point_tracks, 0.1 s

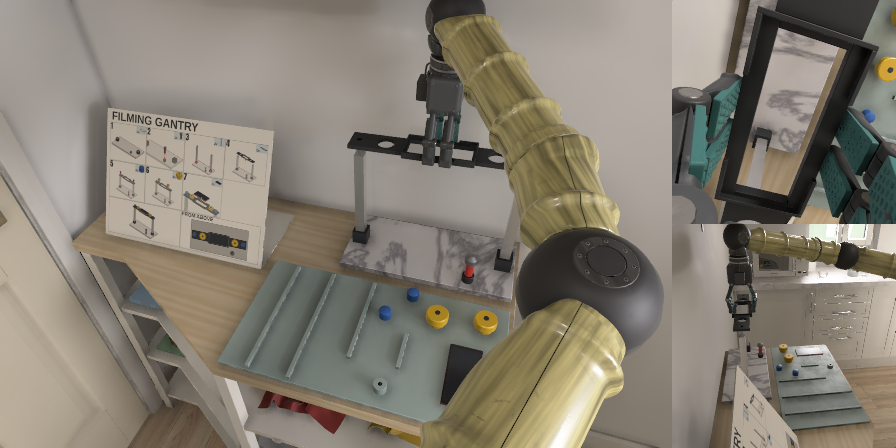R 191 -141 875, 5 75 66, -32 64 -70, 66. Camera 765, -5 -75 -66
0: (446.4, 84.2, 0.796)
1: (443.3, 133.9, 0.905)
2: (435.5, 158.7, 0.845)

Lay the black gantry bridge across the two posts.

0: (446.5, 87.2, 0.799)
1: (442.9, 137.6, 0.906)
2: (436.1, 159.7, 0.852)
